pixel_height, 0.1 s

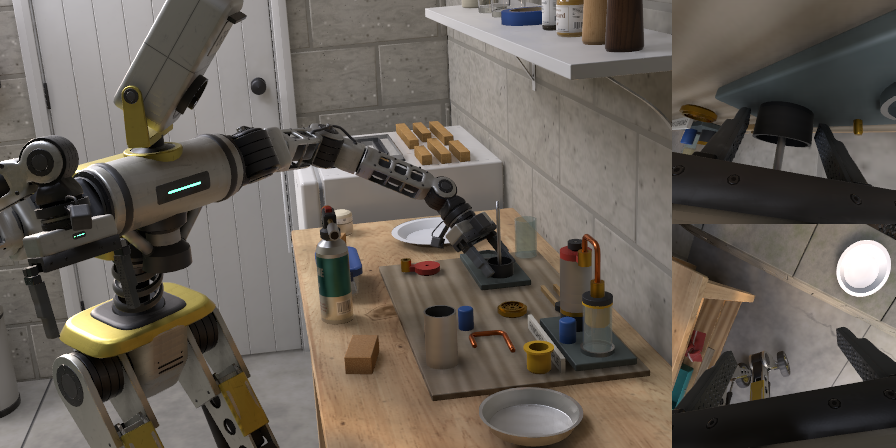R -358 456 1161, 16 97 -16, -72 1 -70, 110. L 299 726 1954, 53 69 -49, 68 0 73, 71. Base. Camera 772, -2 29 96, 100 8 0

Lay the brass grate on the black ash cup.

R092313316 L497262053500500500500 B500500500
